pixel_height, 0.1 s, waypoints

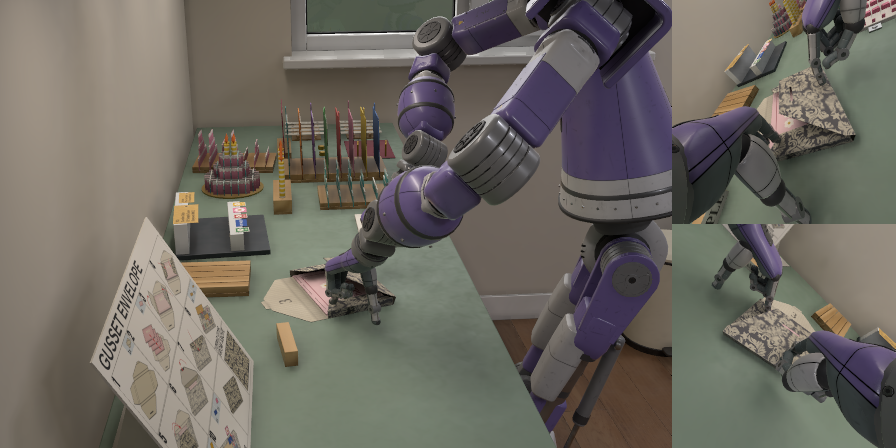R 94 690 1534, 7 100 3, -91 8 -40, 0, tips 33 78 94, 27 98 125, 5 40 64, -10 38 59. L 25 708 1353, 1 100 -1, 67 -2 -75, 68, tips 15 12 123, 13 -99 125, 6 -44 74, -10 -40 66. Base. Camera 730, 0 37 93, 100 1 0

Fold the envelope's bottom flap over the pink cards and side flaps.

R380257040500500500500t500500501i500503499m500500500r500499500 L353311015497499497498t500500500i501500499m500500500r500500500 B500500500
